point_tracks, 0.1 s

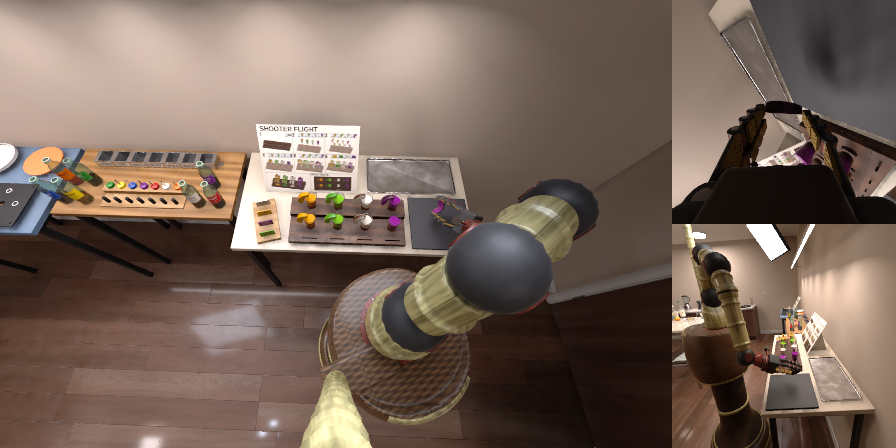R 420 -66 1067, -34 -45 82, -35 88 34, 60. Camera 1040, 0 -44 -90
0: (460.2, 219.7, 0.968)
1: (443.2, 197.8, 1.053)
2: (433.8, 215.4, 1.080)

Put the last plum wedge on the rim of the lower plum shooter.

0: (454.0, 223.9, 0.950)
1: (433.3, 201.0, 1.026)
2: (429.1, 218.7, 1.064)
